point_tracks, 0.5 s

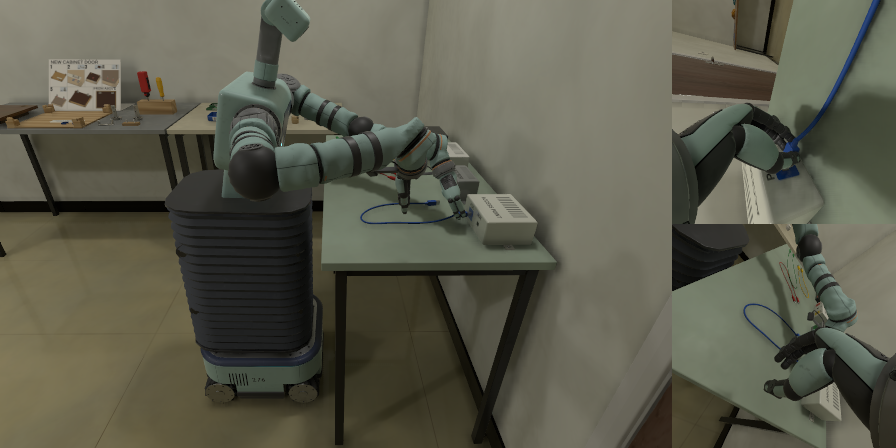R 157 -44 874, 9 87 48, 15 -49 86, 26, tips 13 20 105, 20 59 106, 6 59 106. L 348 -30 1076, 49 75 45, -1 -51 86, 10, tips 12 -27 104, 19 -50 105, 5 -49 105. Base. Camera 1343, 0 -87 -50
0: (403.1, 153.4, 0.816)
1: (403.6, 208.3, 0.854)
2: (403.5, 199.3, 0.894)
3: (0.013, 0.020, 0.105)
4: (0.020, 0.059, 0.106)
5: (0.006, 0.059, 0.106)
10: (443.1, 178.2, 1.021)
11: (456.8, 209.7, 1.089)
12: (459.9, 214.9, 1.063)
13: (0.012, -0.027, 0.104)
14: (0.019, -0.050, 0.105)
15: (0.005, -0.049, 0.105)
base: (0.000, 0.000, 0.000)

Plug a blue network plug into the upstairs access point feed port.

0: (402.9, 153.4, 0.816)
1: (403.4, 208.3, 0.854)
2: (403.3, 199.2, 0.894)
10: (445.7, 178.2, 1.022)
11: (459.8, 210.5, 1.085)
12: (461.9, 214.0, 1.067)
13: (0.013, -0.041, 0.100)
14: (0.018, -0.043, 0.102)
15: (0.004, -0.042, 0.101)
